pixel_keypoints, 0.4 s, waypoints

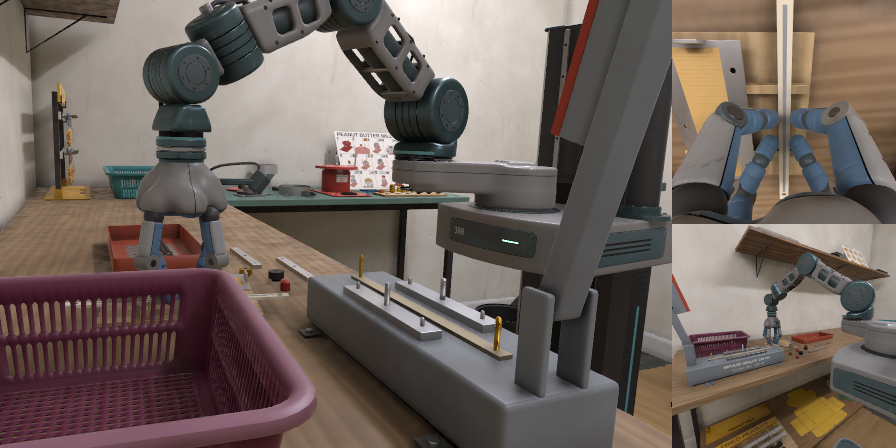R -195 80 708, -4 99 15, -48 12 -87, 25, tips 0 -22 158, 22 0 158, 0 22 157, -22 0 157. Camera 230, 3 -99 -15

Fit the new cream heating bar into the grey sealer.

R346451500354588489339595511t500511499i490500500m500491500r507500500
